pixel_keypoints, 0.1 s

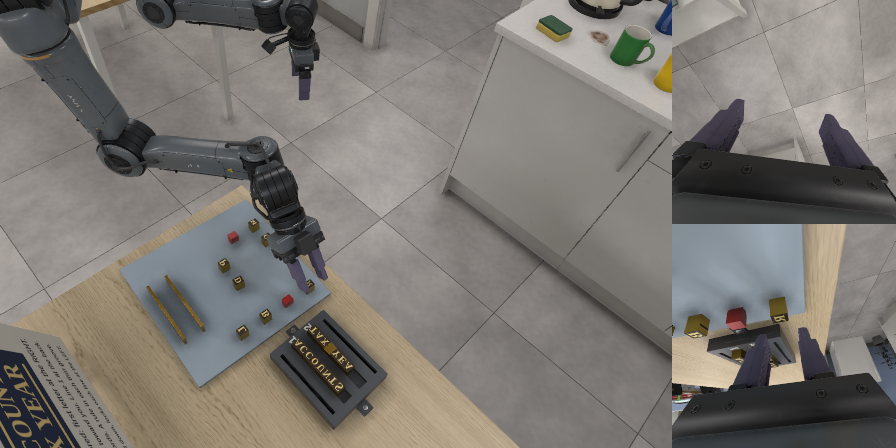R -49 111 991, 30 86 42, 77 -48 42, 36. L -97 -384 1340, -7 59 80, -23 -80 56, 94. Base. Camera 932, 7 -59 -80

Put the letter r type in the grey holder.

R455506504464592504486571504 L465231500 B500500500
